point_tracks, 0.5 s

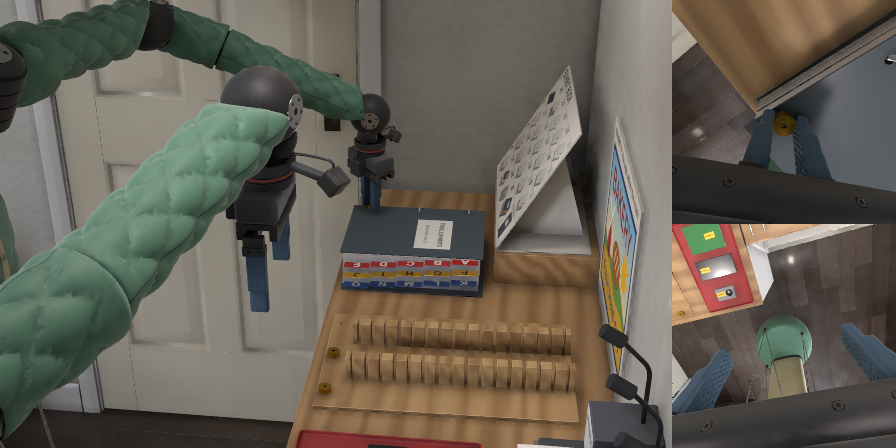R -76 59 1192, 2 89 45, -15 45 -88, 110. L 78 -48 2259, 3 89 45, 57 36 -74, 20. Base. Camera 1081, -2 -89 -46
0: (264.6, 180.1, 1.138)
1: (280.9, 247.2, 1.249)
2: (257.9, 302.3, 1.135)
10: (369.5, 151.4, 2.205)
11: (375.6, 204.5, 2.244)
12: (364.6, 198.3, 2.274)
base: (0.000, 0.000, 0.000)

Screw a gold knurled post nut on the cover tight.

0: (264.5, 180.2, 1.137)
1: (280.9, 247.3, 1.249)
2: (257.9, 302.5, 1.135)
10: (368.7, 147.6, 2.188)
11: (377.2, 202.3, 2.222)
12: (361.4, 193.7, 2.263)
